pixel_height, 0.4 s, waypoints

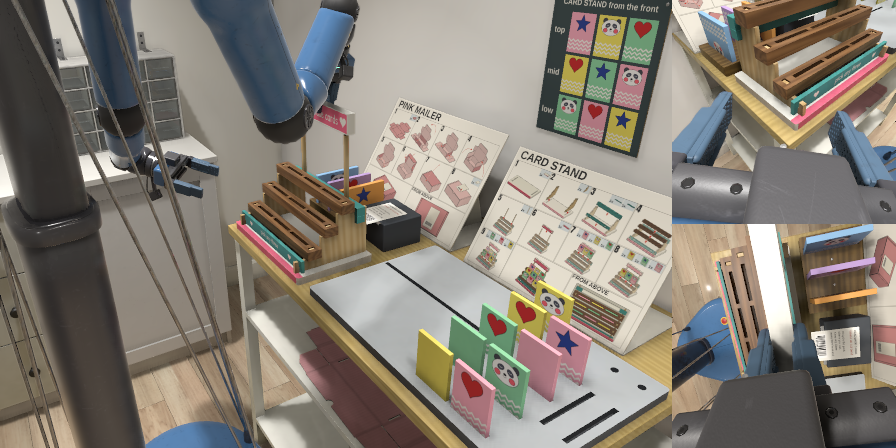R -32 330 1279, -17 94 29, 85 0 52, 19. L -338 547 1364, 95 25 -17, -23 19 -96, 94. Base. Camera 666, 0 44 90, 100 1 0

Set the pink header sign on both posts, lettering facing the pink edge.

R322108327500500500490 L205180119 B500500500
